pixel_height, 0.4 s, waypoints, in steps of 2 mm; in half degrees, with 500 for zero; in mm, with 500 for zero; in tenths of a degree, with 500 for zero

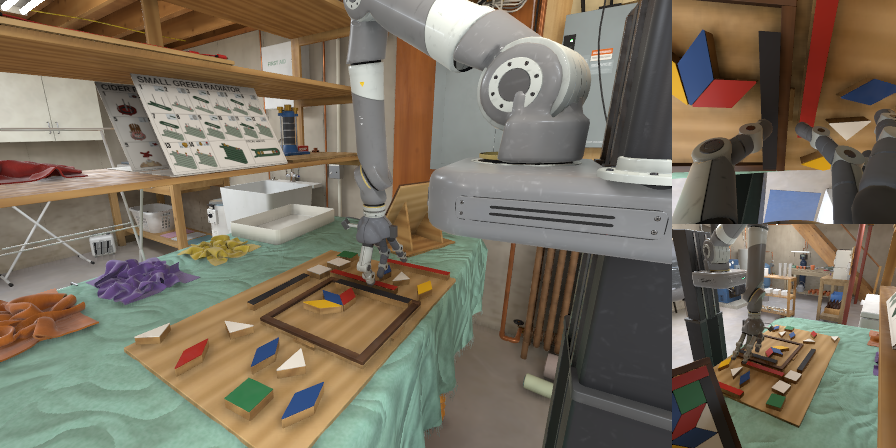R 106 388 885, 4 100 4, 58 -6 81, 31, tips 0 -28 176, 30 118 162, 0 26 178, -30 120 161. Base. Camera 1259, 0 26 97, 100 2 0

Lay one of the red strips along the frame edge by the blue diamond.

R400257438500500501500t500500500i500506495m500500500r500506495 B500500500
